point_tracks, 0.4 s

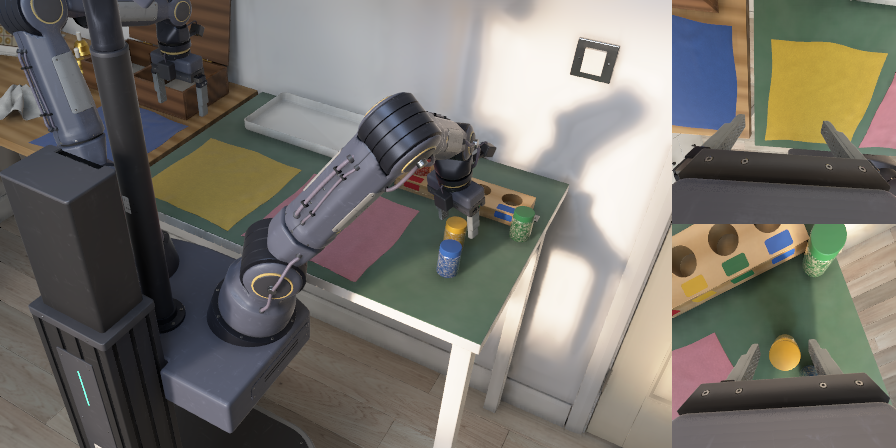R 251 -4 1389, 19 66 73, 64 48 -60, 70. L -351 -276 1546, -2 79 61, 87 32 -38, 110. Base. Camera 912, 2 -79 -61
0: (453.7, 179.9, 1.302)
1: (441.1, 211.1, 1.416)
2: (473.8, 231.9, 1.362)
10: (174.9, 52.9, 1.472)
11: (203.9, 109.7, 1.521)
12: (159.6, 95.3, 1.571)
base: (0.000, 0.000, 0.000)

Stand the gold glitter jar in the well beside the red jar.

0: (452.0, 190.0, 1.317)
1: (439.6, 219.9, 1.431)
2: (471.9, 240.9, 1.377)
10: (174.9, 52.9, 1.472)
11: (203.9, 109.7, 1.521)
12: (159.5, 95.3, 1.570)
